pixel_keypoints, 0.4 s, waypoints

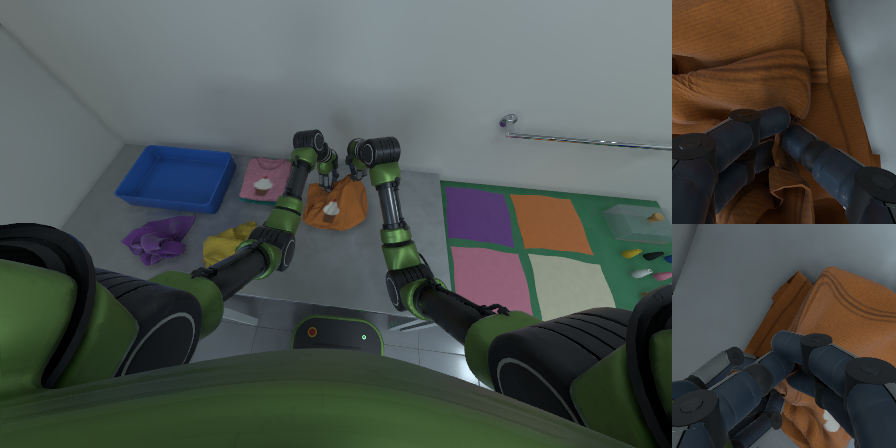R 64 -180 815, -6 27 96, 50 84 -20, 0, tips 0 -3 146, 12 2 147, -12 8 147. L -19 -140 908, 11 69 72, 58 -63 52, 0, tips 0 6 147, 12 -5 148, -12 -7 147. Base. Head 5 62. Camera 784, 0 -47 -88

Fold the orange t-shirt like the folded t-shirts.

R524394494516419495519426495t500515492i500489494m500488495 L487402464494438477491442479t500483491i500513493m500512494 B500500500
